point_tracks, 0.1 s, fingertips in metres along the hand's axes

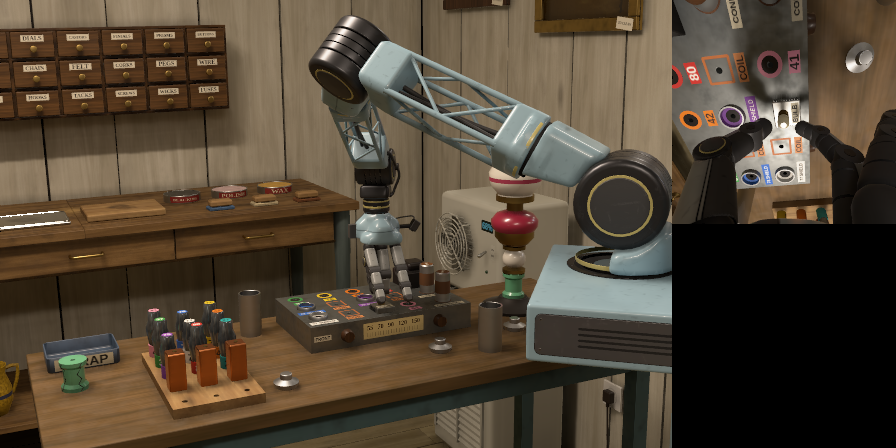R 96 144 1952, 3 98 20, 24 19 -95, 31, tips 0 -28 176, 30 123 158, 0 26 178, -30 125 157. Base. Camera 669, -3 -98 -21
0: (376.0, 234.9, 1.928)
1: (374.0, 283.6, 1.977)
2: (380.3, 289.4, 1.928)
3 thumb: (0.000, -0.028, 0.176)
4 index: (0.030, 0.123, 0.158)
5 middle: (0.000, 0.026, 0.178)
6 ring: (-0.030, 0.125, 0.157)
base: (0.000, 0.000, 0.000)

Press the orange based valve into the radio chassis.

0: (365.3, 230.4, 1.914)
1: (360.7, 278.9, 1.969)
2: (373.2, 286.0, 1.908)
3 thumb: (0.000, -0.038, 0.176)
4 index: (0.030, 0.125, 0.158)
5 middle: (0.000, 0.035, 0.178)
